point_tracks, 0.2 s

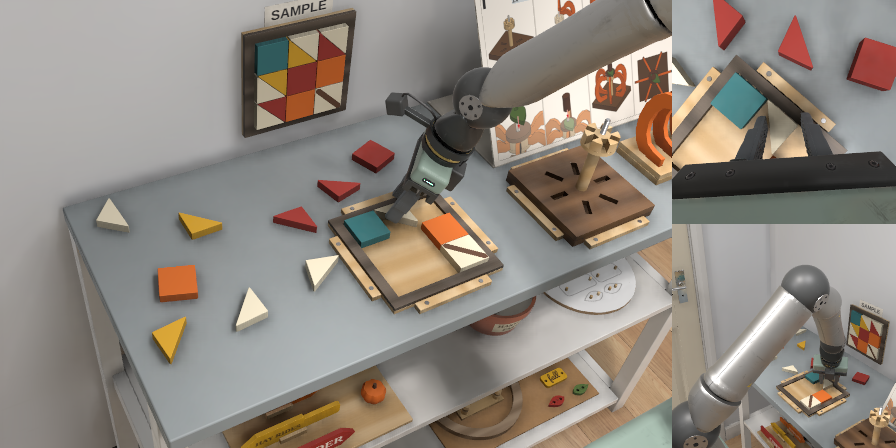R 91 -31 1168, -43 57 70, 26 -66 70, 40. Camera 823, 8 -71 -70
0: (440.2, 149.3, 1.084)
1: (393.3, 215.2, 1.147)
2: (401.7, 189.0, 1.189)

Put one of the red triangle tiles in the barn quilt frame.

0: (441.5, 140.1, 1.073)
1: (394.1, 207.1, 1.136)
2: (402.6, 180.9, 1.178)
